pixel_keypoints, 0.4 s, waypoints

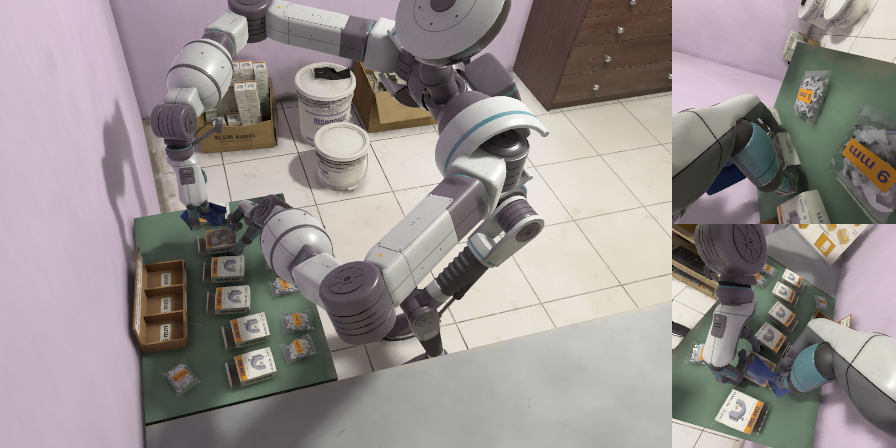R -350 -46 1486, -7 40 92, 16 91 -38, 0, tips 20 49 154, 31 64 155, 5 63 154. L -286 37 1589, -61 61 51, 19 73 -65, 43, tips 22 -15 150, 21 -102 152, 9 -54 93. Base. Camera 2036, 3 -67 -74

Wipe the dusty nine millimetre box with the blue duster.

R365484493371508493372518493t503518494i499488496m501495497 L420478500398527504397510496t499496503i501507500m500501496 B500500500
